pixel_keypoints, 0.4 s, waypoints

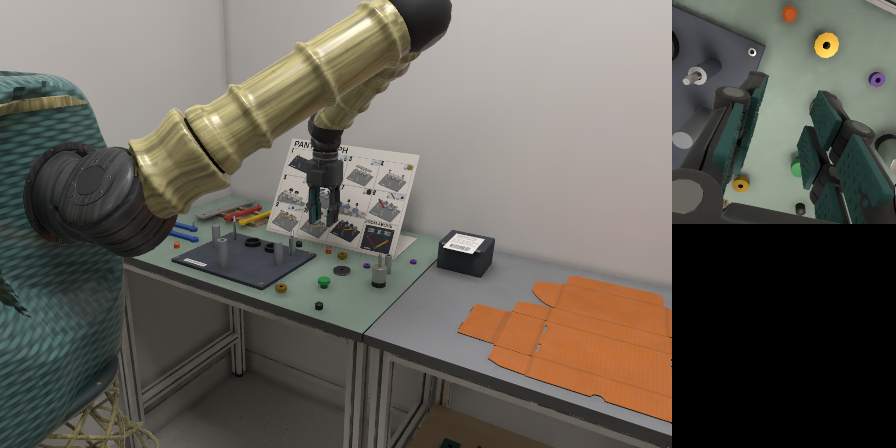R -32 -20 1313, -3 94 35, 91 17 -37, 36. Base. Camera 563, 3 -94 -34

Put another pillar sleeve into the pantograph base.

R549442474536508474557515474 B500500500
